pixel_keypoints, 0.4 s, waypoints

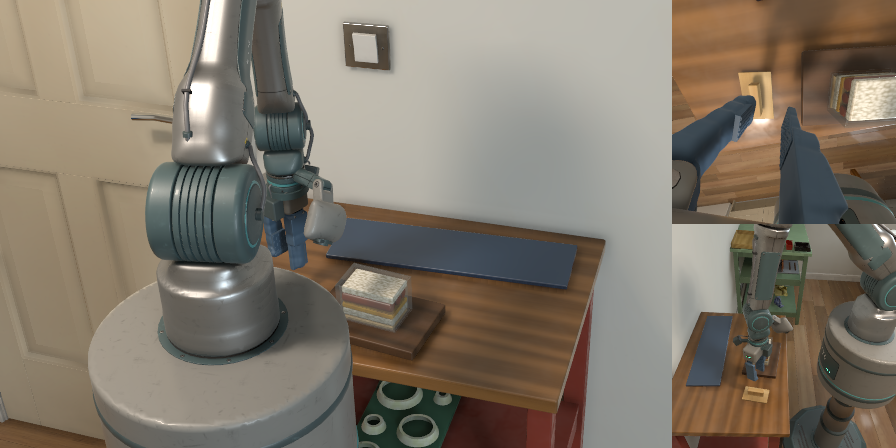R -67 59 1884, 9 85 52, 68 33 -66, 36. Camera 1165, -7 -84 -54

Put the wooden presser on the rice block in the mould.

R437479520430561517458572524
